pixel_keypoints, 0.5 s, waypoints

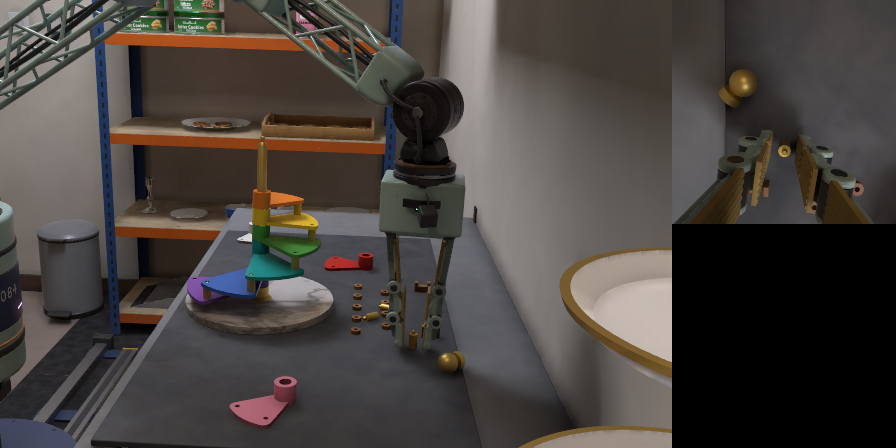R 120 163 1141, -3 96 28, -99 -7 14, 29. Base. Camera 1293, 3 -96 -28

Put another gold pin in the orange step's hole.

R581546500583657502570656498 B500500500
